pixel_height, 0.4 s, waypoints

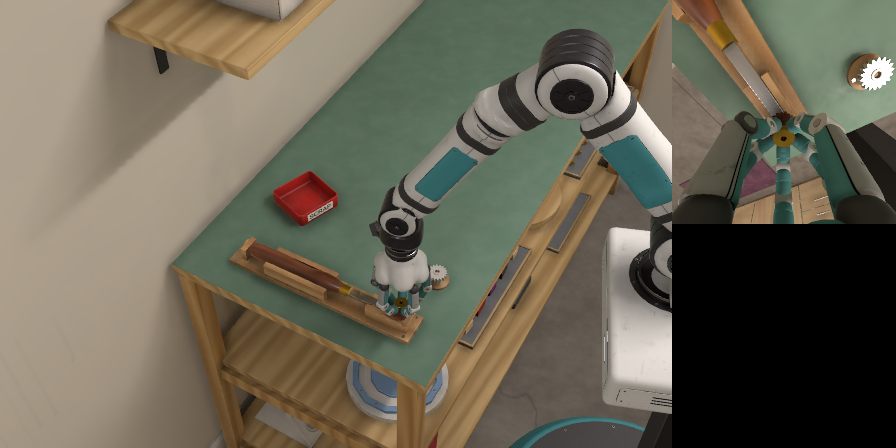R 64 1315 1029, 0 100 0, 89 0 -46, 21, tips 0 -19 147, 18 -5 146, 10 15 147, -12 14 147, -18 -6 146. Base. Camera 1393, -3 73 69, 100 5 0

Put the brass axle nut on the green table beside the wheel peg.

R400297088500500500485t500509495i487504493m491489492r509489492l509504495 B500500500
